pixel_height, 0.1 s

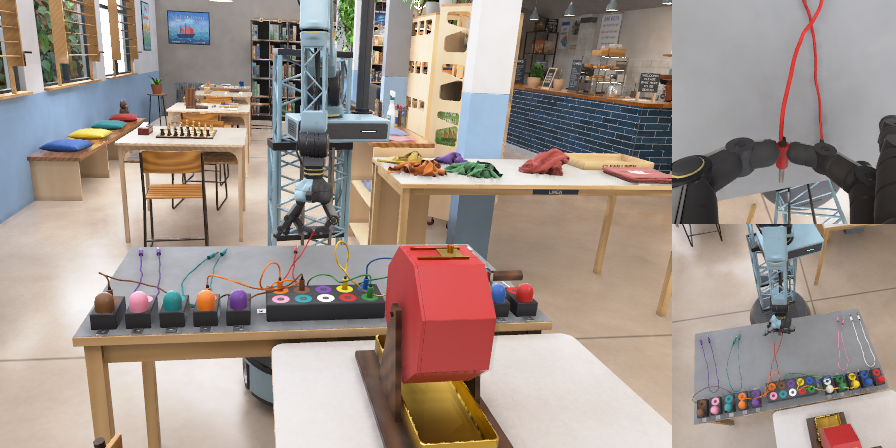R -48 527 1537, 2 100 -6, -99 3 16, 6, tips 0 -17 157, 30 108 171, 0 13 160, -30 94 176. Base. Camera 614, 1 31 95, 100 -4 0

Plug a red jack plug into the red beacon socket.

R329230101485500486494t500506497i500501500m500489495r500500500 B500500500
